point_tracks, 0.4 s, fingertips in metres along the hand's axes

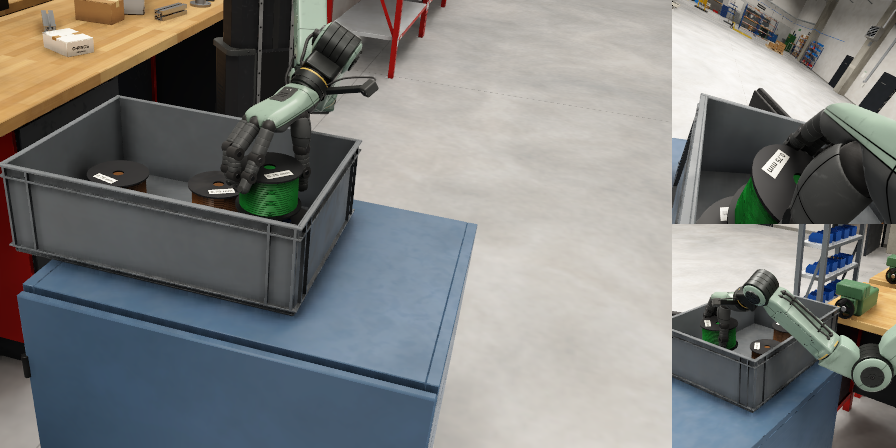R -104 -68 1192, -16 97 19, -68 3 -73, 110, tips 19 -13 147, 28 120 151, 5 112 151, -16 111 145. Camera 1677, 8 -87 -49
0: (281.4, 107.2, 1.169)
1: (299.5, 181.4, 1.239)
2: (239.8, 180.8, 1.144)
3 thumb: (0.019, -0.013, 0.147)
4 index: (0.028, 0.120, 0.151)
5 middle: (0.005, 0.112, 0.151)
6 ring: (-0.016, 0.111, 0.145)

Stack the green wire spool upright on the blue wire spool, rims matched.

0: (295.5, 110.8, 1.175)
1: (309.9, 183.5, 1.243)
2: (262.8, 185.8, 1.153)
3 thumb: (0.020, 0.022, 0.152)
4 index: (0.026, 0.101, 0.154)
5 middle: (0.006, 0.101, 0.149)
6 ring: (-0.016, 0.112, 0.145)
